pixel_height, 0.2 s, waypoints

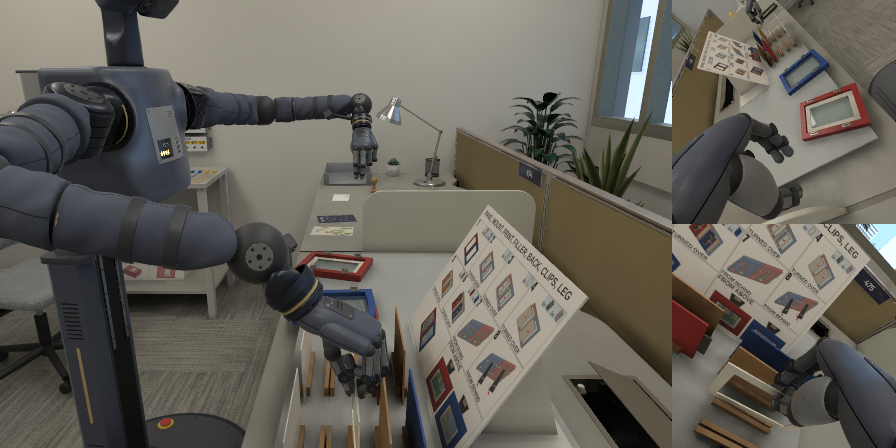R 23 383 539, 6 100 0, 100 -6 -2, 0, tips 15 39 125, 24 52 126, 6 53 125, -10 41 65, -21 40 59. L 65 275 1437, 0 100 0, -5 0 100, 32, tips 15 -23 124, 24 -70 125, 7 -71 126, -10 -40 66, -21 -39 59. Base. Camera 541, 0 29 96, 100 1 0

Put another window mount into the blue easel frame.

R354351196500491499500t502519492i497490495m499491495r500500497l500500498 L357172266500500500499t500500500i500501500m500500500r500500500l500500500 B500500500
